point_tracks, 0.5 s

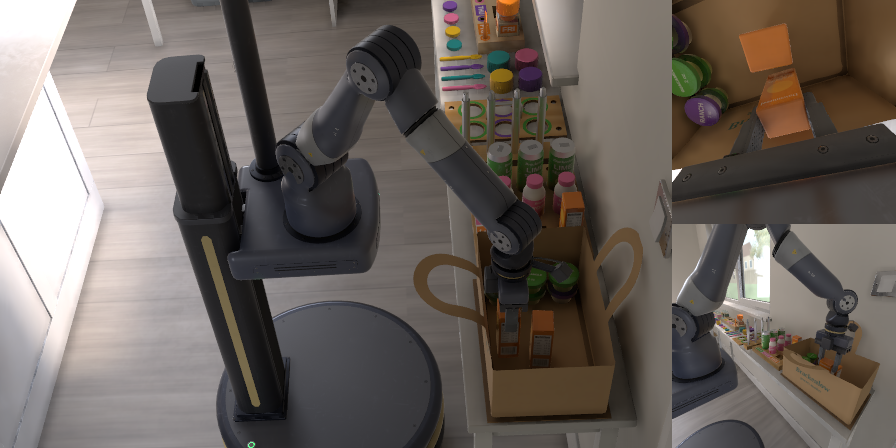R 310 160 1649, 10 69 72, -4 72 -69, 47. Base. Camera 1468, -11 -69 -72
0: (510.7, 268.4, 1.563)
1: (506.6, 297.6, 1.673)
2: (510.1, 327.2, 1.626)
base: (0.000, 0.000, 0.000)

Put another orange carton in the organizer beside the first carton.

0: (521.5, 194.8, 1.531)
1: (516.6, 229.9, 1.639)
2: (520.3, 257.3, 1.595)
